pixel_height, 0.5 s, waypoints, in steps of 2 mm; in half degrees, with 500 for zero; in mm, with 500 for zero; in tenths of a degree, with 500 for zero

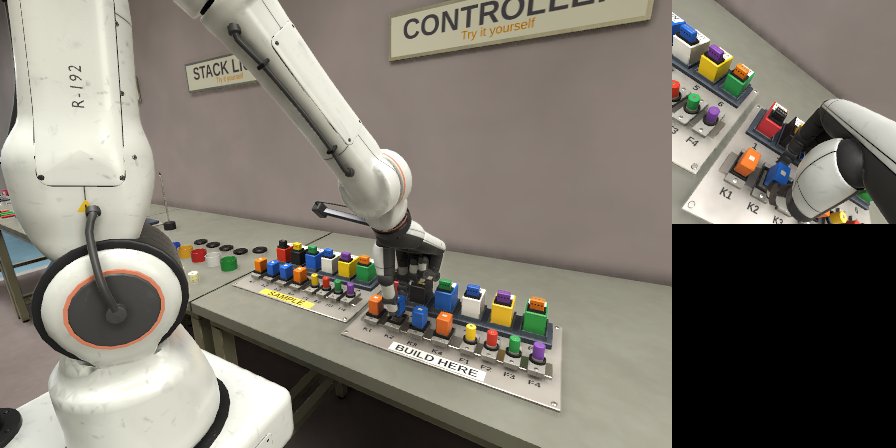R 110 332 595, 0 100 1, 56 -1 83, 11, tips 21 43 176, 22 86 178, 9 64 89, -15 61 80, -31 59 72. Base. Camera 1150, -1 28 96, 100 4 0

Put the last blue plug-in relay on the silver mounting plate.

R397298409500500500489t503525492i504476491m500500500r500500500l501500500 B500500500
